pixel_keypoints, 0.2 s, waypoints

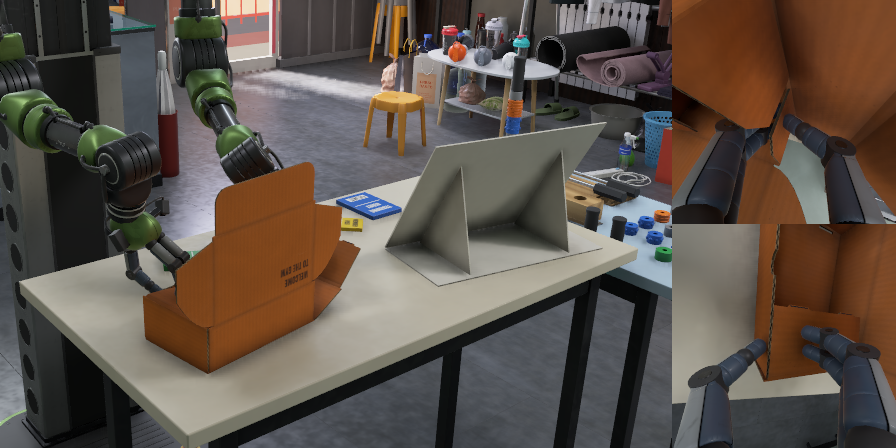R -272 105 1477, 43 84 33, 80 -19 -57, 39, tips 0 -28 145, 12 27 146, -12 28 146. L -76 113 1587, 11 96 -26, 80 7 59, 0, tips 0 6 144, 12 -7 147, -12 -7 147. Base. Camera 1555, 3 -92 -38

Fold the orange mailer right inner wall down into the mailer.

R303510498321604503350599503t500499500i500501500m500500500 L450499500461597501451596501t500487495i500528481m500522487 B500500500
